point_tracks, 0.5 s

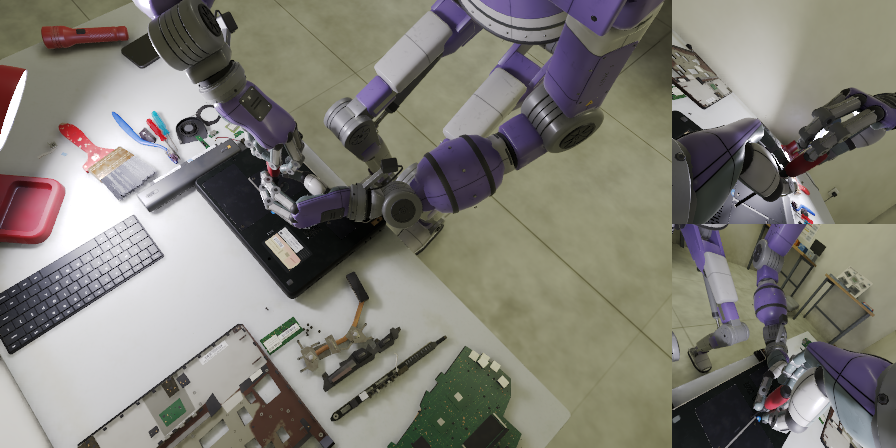R -101 -108 753, -9 49 87, 90 41 -14, 39, tips 15 20 125, 24 74 125, 6 74 126, -10 40 66. L -109 -80 799, -80 -56 24, 60 -67 45, 9, tips 16 -30 125, 21 -55 125, 4 -54 125, -10 -35 99. Base. Camera 788, 8 -45 -89
0: (268.2, 100.5, 0.649)
1: (254.4, 147.1, 0.757)
2: (287.6, 162.0, 0.749)
3: (0.015, 0.020, 0.125)
4: (0.024, 0.074, 0.125)
5: (0.006, 0.074, 0.126)
6: (-0.010, 0.040, 0.066)
10: (326.9, 215.1, 0.770)
11: (275.7, 170.0, 0.805)
12: (264.1, 180.9, 0.792)
13: (0.016, -0.030, 0.125)
14: (0.021, -0.055, 0.125)
15: (0.004, -0.054, 0.125)
16: (-0.010, -0.035, 0.099)
base: (0.000, 0.000, 0.000)

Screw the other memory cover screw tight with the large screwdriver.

0: (268.5, 100.6, 0.647)
1: (255.5, 163.6, 0.741)
2: (287.0, 146.4, 0.762)
10: (327.0, 215.2, 0.771)
11: (275.7, 170.1, 0.805)
12: (264.2, 181.0, 0.792)
15: (0.004, -0.054, 0.124)
